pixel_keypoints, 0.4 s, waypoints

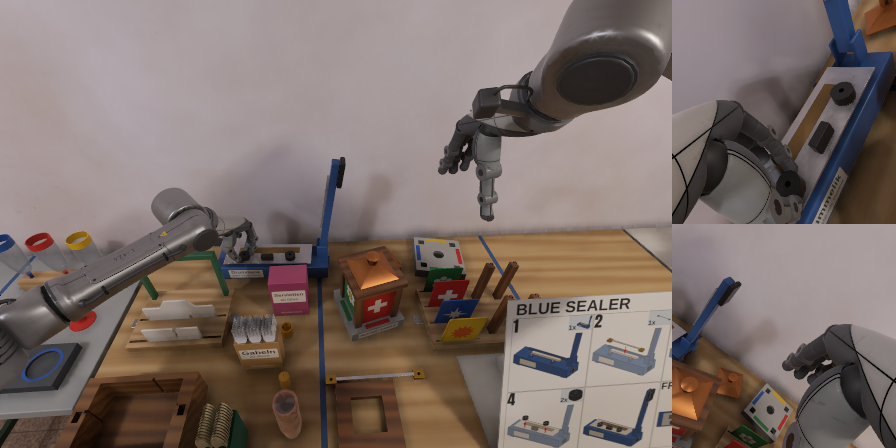R 192 -56 464, 0 76 65, -10 -64 76, 104, tips 9 -10 133, 25 112 135, 7 113 135, -11 113 131. L -244 79 810, 0 77 64, -52 54 -66, 18, tips 16 -35 133, 26 -71 135, 7 -69 135, -11 -43 67. Base. Head -6 40. Camera 668, 0 -76 -65

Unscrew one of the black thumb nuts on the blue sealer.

R652323500 L398490498408547505406538495t501482494i498510497m499509497r500499496 B500500500
